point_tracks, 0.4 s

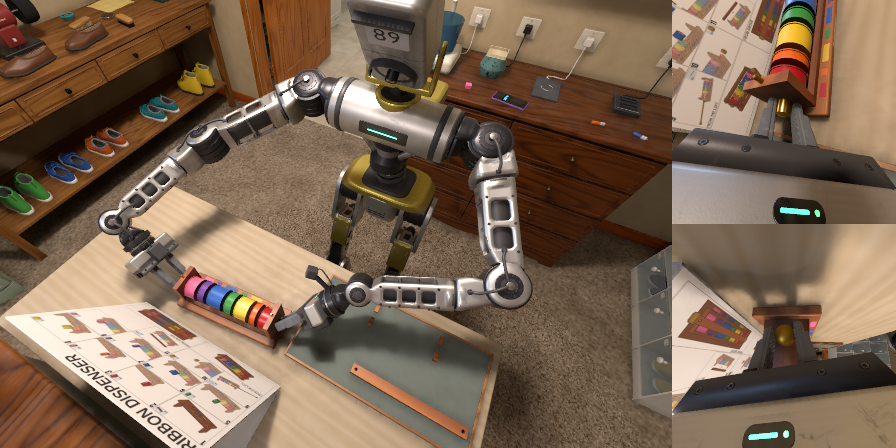R -399 148 818, 59 73 33, 37 -61 70, 27. L -124 236 753, -85 44 28, 26 -11 96, 21. Base. Camera 799, 1 -59 -81
0: (144.1, 247.2, 0.779)
1: (174.3, 286.9, 0.802)
2: (187.2, 273.5, 0.834)
10: (325.2, 303.2, 0.719)
11: (286.4, 318.4, 0.773)
12: (279.1, 325.4, 0.734)
base: (0.000, 0.000, 0.000)

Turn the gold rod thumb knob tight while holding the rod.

0: (147.2, 245.0, 0.786)
1: (172.5, 287.8, 0.797)
2: (188.9, 272.8, 0.842)
10: (323.1, 306.3, 0.706)
11: (287.4, 316.4, 0.777)
12: (277.5, 328.4, 0.729)
